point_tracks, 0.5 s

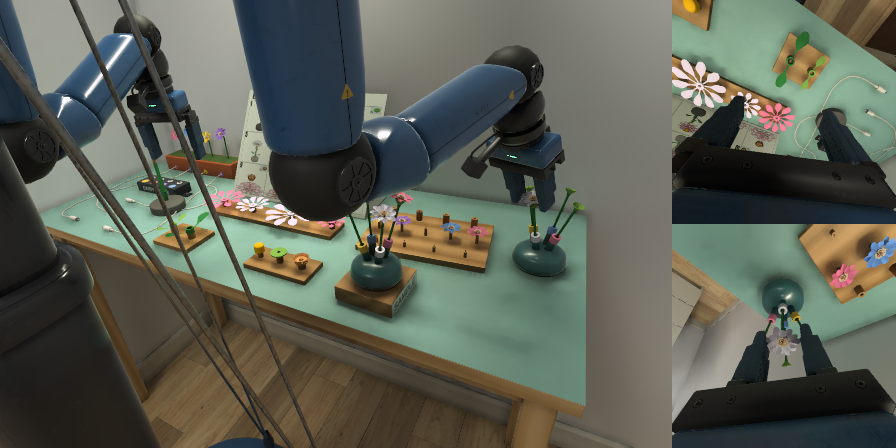R 325 -45 652, 43 67 60, -54 -34 77, 40. L -335 -152 830, 9 82 57, -98 -4 21, 94. Base. Camera 455, -7 -87 -48
0: (520.2, 138.1, 0.579)
1: (548.4, 201.3, 0.629)
2: (514.8, 190.9, 0.675)
10: (156.7, 94.0, 0.762)
11: (152.7, 151.1, 0.842)
12: (200.8, 151.1, 0.818)
base: (0.000, 0.000, 0.000)

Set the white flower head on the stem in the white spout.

0: (521.4, 137.5, 0.578)
1: (548.9, 200.6, 0.628)
2: (516.6, 190.7, 0.673)
10: (156.7, 93.9, 0.762)
11: (152.7, 151.0, 0.842)
12: (200.8, 150.9, 0.818)
